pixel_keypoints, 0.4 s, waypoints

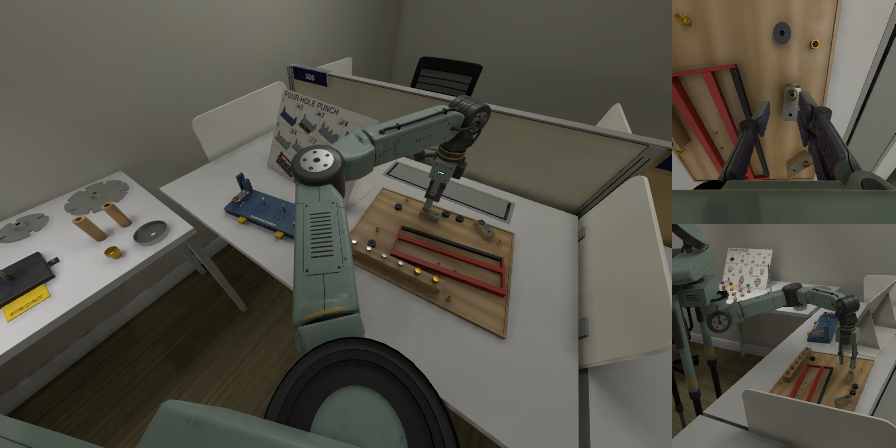R 288 -75 678, 0 67 74, 54 -62 56, 36. Base. Head 12 48. Camera 543, 0 -67 -74

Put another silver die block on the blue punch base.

R611420525593476524599461521 B500500500
